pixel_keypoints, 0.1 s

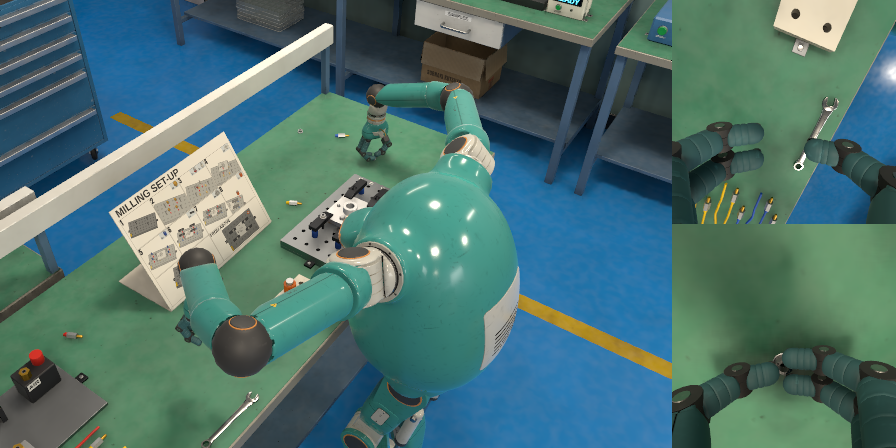R 123 -219 2222, -2 75 66, -90 28 -35, 2, tips 0 -12 129, 12 7 131, -12 6 131. L -270 257 1449, -1 75 66, 95 20 -22, 30, tips 0 24 130, 12 -23 131, -12 -23 131. Base. Camera 1311, 1 -75 -66

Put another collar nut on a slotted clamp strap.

R538346494538392493535393495t500503498i500497499m500497499 L368620500385679500365672499t500500500i500499500m500500501
